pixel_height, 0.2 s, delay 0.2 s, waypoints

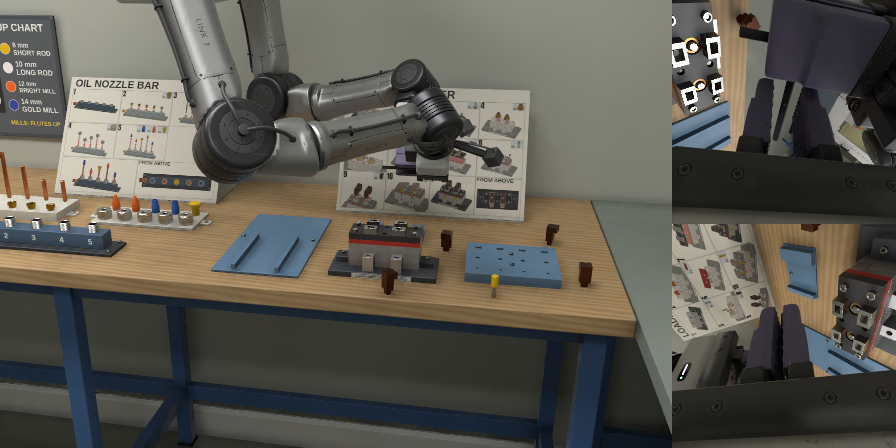R 174 376 1249, 13 70 70, -13 71 -69, 5. L 125 367 1259, -14 70 -70, -13 -71 -69, 20. Base. Camera 573, 0 36 93, 100 0 0

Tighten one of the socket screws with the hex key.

R434170198500500500495 L409153222501500499518 B500500500
